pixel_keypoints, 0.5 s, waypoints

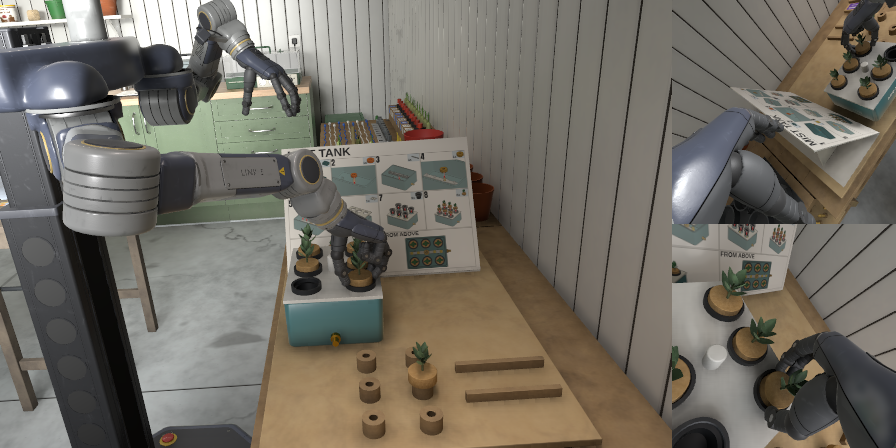R 41 88 942, 7 93 36, 86 -24 45, 40, tips 15 19 124, 24 75 125, 6 74 124, -10 43 55, -22 42 50. L -154 -256 1220, 6 93 36, -91 -9 40, 96, tips 15 12 123, 21 -106 124, 4 -106 125, -13 -107 122, -28 -104 102. Base. Camera 560, -6 -93 -37

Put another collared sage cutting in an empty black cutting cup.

R530479461515588460551570467t500494500i500505500m500508501r500499504l501498506 L425248500410330500454330500 B500500500
